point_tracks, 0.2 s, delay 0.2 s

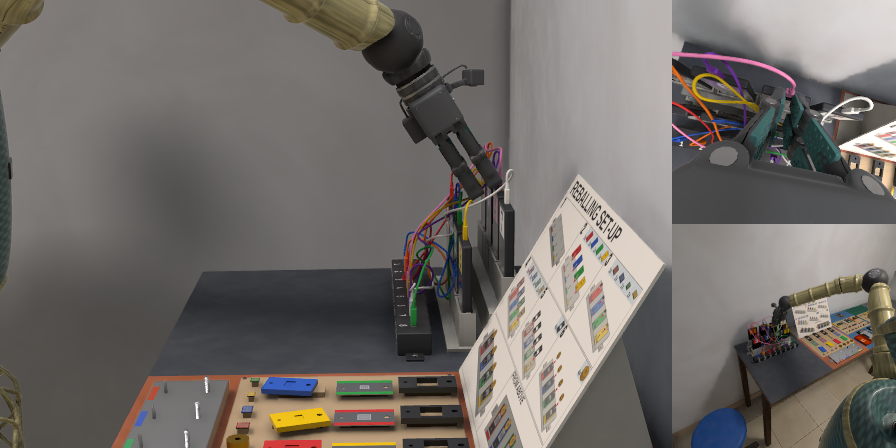R 203 -62 1577, 55 82 17, -4 23 -97, 10. Base. Camera 521, -3 -97 -23
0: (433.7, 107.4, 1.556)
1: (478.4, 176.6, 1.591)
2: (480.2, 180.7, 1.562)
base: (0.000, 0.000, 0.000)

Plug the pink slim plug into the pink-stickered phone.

0: (437.2, 106.9, 1.555)
1: (479.6, 178.1, 1.587)
2: (480.9, 180.9, 1.568)
base: (0.000, 0.000, 0.001)
